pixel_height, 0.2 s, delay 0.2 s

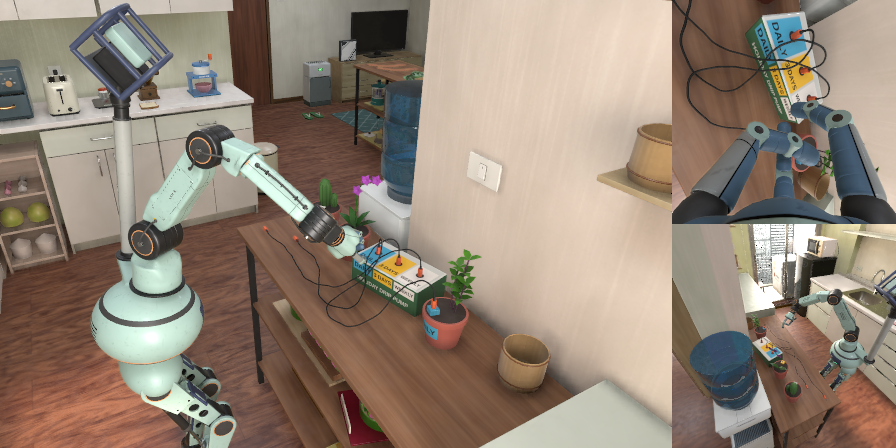R 72 784 1251, 44 69 57, 89 -40 -20, 26, tips 0 28 102, 15 9 146, -15 9 146. Base. Camera 1017, 1 48 88, 100 -1 0

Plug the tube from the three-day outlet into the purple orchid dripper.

R339242216516509531501t500500499i501500499m500500500 B500500500
